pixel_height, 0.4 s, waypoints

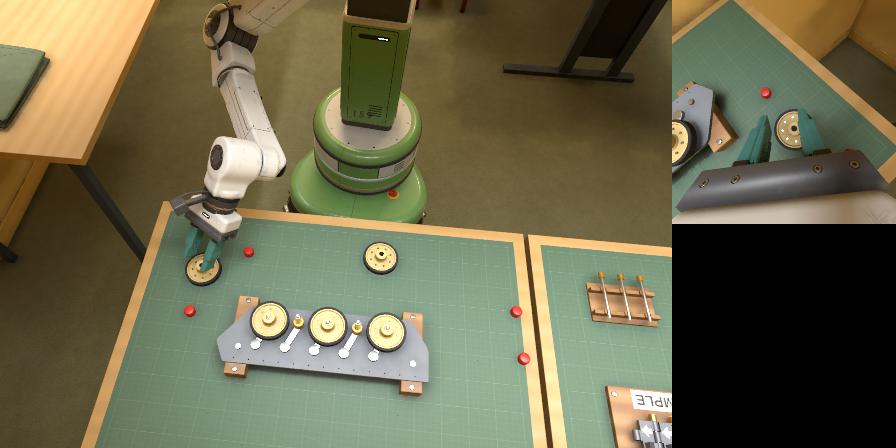R -260 871 438, -39 78 -49, -79 0 62, 39. Base. Camera 949, 1 86 51, 100 -1 0

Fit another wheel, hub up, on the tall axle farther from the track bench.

R197258060500503500500
